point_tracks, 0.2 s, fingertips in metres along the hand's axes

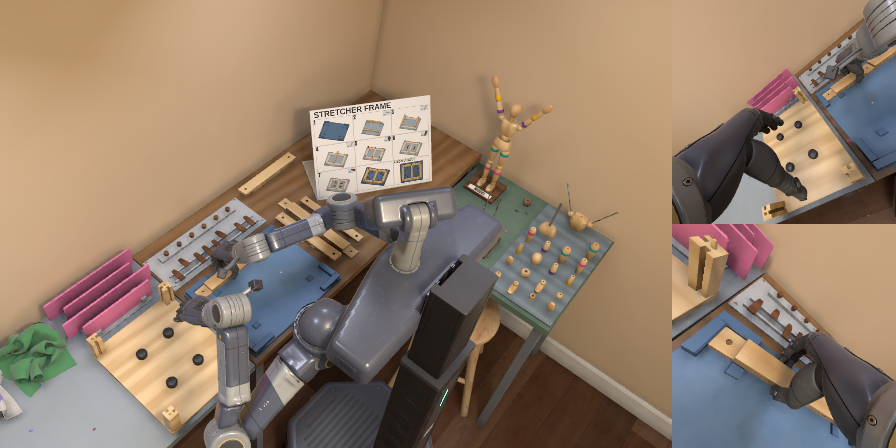R -322 139 1899, -6 61 79, -77 -54 36, 33, tips 15 22 125, 23 71 125, 6 71 125, -10 43 56, -22 42 51. L -315 248 1561, -8 65 76, 76 53 -37, 96, tips 15 12 123, 21 -106 124, 4 -106 125, -13 -107 122, -28 -104 102. Base. Camera 1571, 9 -65 -76
0: (223.1, 246.4, 1.805)
1: (232.5, 275.2, 1.890)
2: (219.7, 265.1, 1.909)
3 thumb: (0.015, 0.022, 0.125)
4 index: (0.023, 0.071, 0.125)
5 middle: (0.006, 0.071, 0.125)
6 ring: (-0.010, 0.043, 0.056)
7 little: (-0.022, 0.042, 0.051)
10: (201.9, 297.4, 1.470)
11: (222.1, 339.5, 1.539)
12: (189.4, 311.3, 1.582)
13 thumb: (0.015, 0.012, 0.123)
14 index: (0.021, -0.106, 0.124)
15 middle: (0.004, -0.106, 0.125)
16 ring: (-0.013, -0.107, 0.122)
17 little: (-0.028, -0.104, 0.102)
base: (0.000, 0.000, 0.000)

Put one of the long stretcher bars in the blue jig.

0: (223.1, 246.7, 1.806)
1: (233.3, 276.0, 1.890)
2: (219.2, 264.8, 1.911)
3 thumb: (0.015, 0.019, 0.125)
4 index: (0.024, 0.075, 0.125)
5 middle: (0.006, 0.075, 0.125)
6 ring: (-0.010, 0.042, 0.057)
10: (201.8, 297.5, 1.470)
11: (222.0, 339.5, 1.539)
12: (189.3, 311.3, 1.582)
